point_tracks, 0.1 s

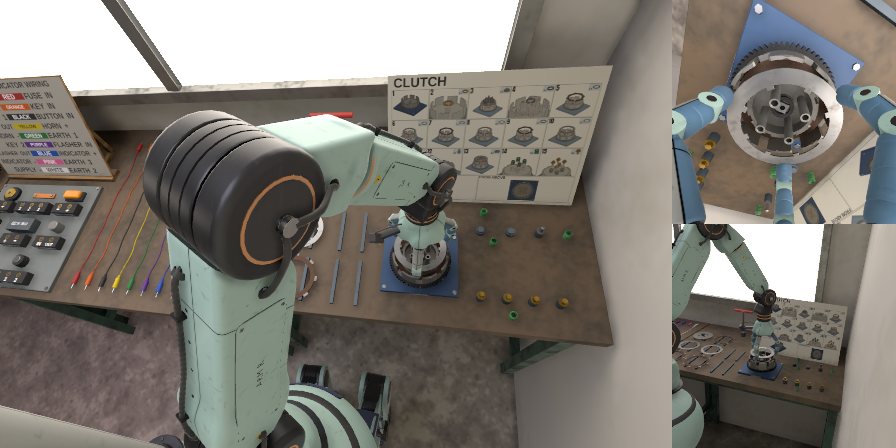R 177 48 768, 18 47 87, 20 -88 43, 102, tips 0 -58 147, 52 29 147, -52 30 147. Base. Camera 810, -18 -47 -87
0: (420.3, 218.8, 0.664)
1: (415.8, 273.2, 0.741)
2: (421.7, 220.6, 0.794)
3: (0.000, -0.058, 0.147)
4: (0.052, 0.029, 0.147)
5: (-0.052, 0.030, 0.147)
base: (0.000, 0.000, 0.000)

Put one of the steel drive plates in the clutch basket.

0: (420.7, 221.5, 0.672)
1: (417.0, 271.7, 0.752)
2: (422.0, 225.9, 0.799)
3: (0.000, -0.050, 0.146)
4: (0.041, 0.025, 0.147)
5: (-0.040, 0.024, 0.147)
